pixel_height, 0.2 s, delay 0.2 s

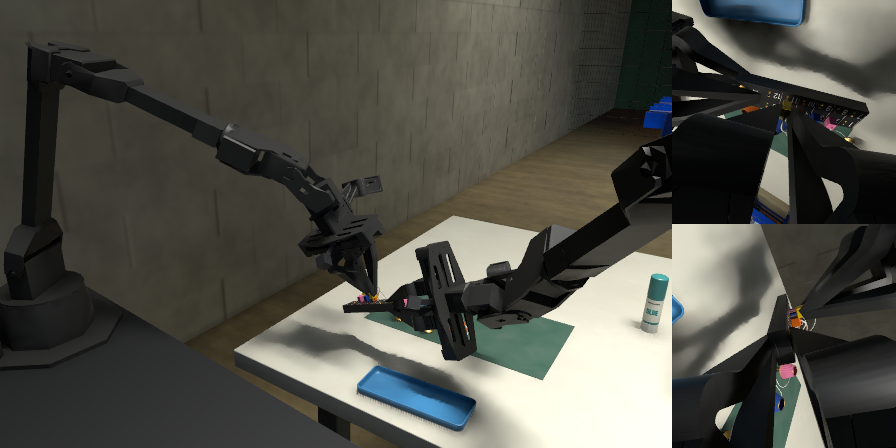R 84 363 679, -61 41 67, -25 -91 32, 11. L 49 349 703, 52 85 -2, -62 39 68, 6. Camera 459, 0 33 94, 100 0 0

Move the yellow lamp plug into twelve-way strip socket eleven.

R396303096501500500495 L371287108500499500494
